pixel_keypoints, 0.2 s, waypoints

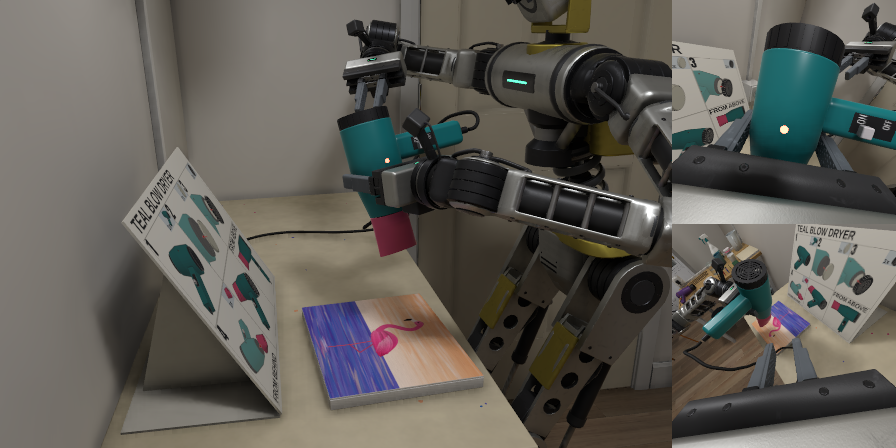R 59 -211 1043, -16 80 -58, -93 7 37, 24. L 57 -73 863, -54 -14 83, 83 -26 50, 77. Base. Camera 1248, -4 -95 -32

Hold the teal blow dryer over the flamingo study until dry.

R539262500 L598440462566430467520449472 B500500500
